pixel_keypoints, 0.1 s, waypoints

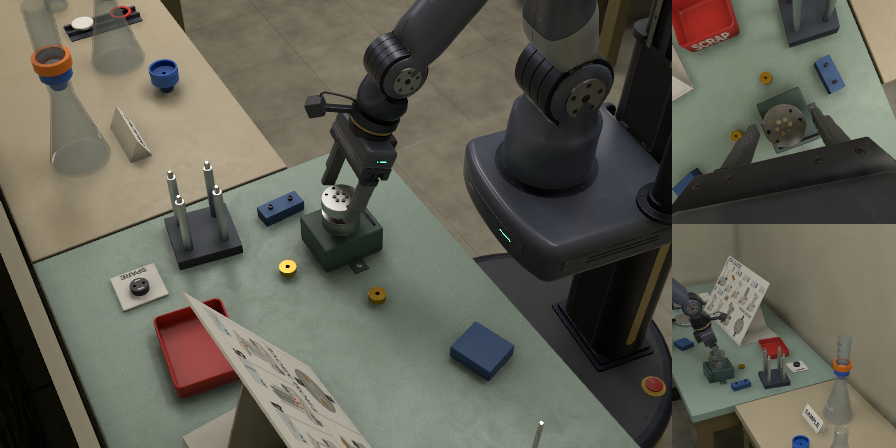R 7 -41 1301, -32 75 58, -37 -66 65, 76. Base. Camera 1009, -2 -70 -72

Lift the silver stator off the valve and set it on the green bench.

R532358500511476510497439490 B500501499
